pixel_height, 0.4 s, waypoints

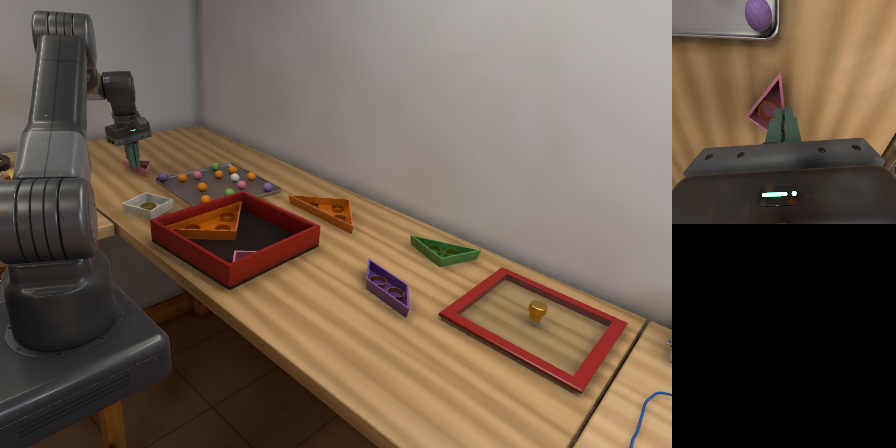R -541 510 1336, 5 100 7, -60 9 -79, 2. Base. Camera 538, 4 44 90, 100 -9 0

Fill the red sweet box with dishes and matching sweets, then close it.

R133149069500500500498 B500500500
